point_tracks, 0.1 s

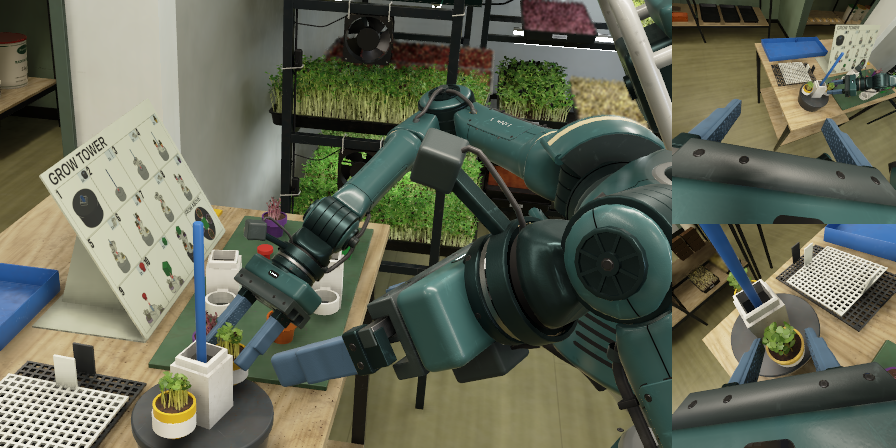R -135 159 1101, -62 76 -22, -65 -33 68, 56. L 12 70 569, -67 27 70, 63 -29 72, 110. Base. Camera 737, 4 -91 -41
0: (288.3, 274.9, 1.127)
1: (246.6, 360.2, 1.075)
2: (212.9, 334.5, 1.127)
10: (497.5, 289.3, 0.485)
11: (408.8, 293.9, 0.616)
12: (286.7, 369.3, 0.522)
base: (0.000, 0.000, 0.000)

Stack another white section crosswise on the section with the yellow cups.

0: (291.7, 271.3, 1.128)
1: (252.1, 357.9, 1.073)
2: (214.6, 329.7, 1.130)
